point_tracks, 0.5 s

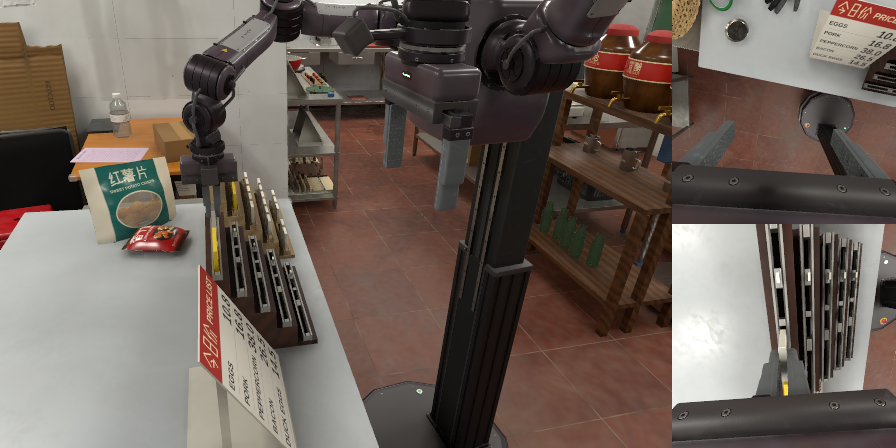R -264 -29 1071, -3 89 46, 97 -8 22, 7. L 88 -52 538, -3 89 46, -34 -44 83, 110. Base. Camera 743, 3 -89 -46
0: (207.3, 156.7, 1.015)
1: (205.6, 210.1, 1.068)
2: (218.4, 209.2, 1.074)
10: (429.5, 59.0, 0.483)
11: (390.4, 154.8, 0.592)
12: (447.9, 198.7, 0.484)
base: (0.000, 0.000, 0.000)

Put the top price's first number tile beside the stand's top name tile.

0: (207.3, 158.5, 1.017)
1: (207.1, 211.7, 1.069)
2: (216.6, 211.0, 1.074)
10: (429.5, 59.0, 0.483)
11: (390.4, 154.8, 0.592)
12: (447.9, 198.6, 0.484)
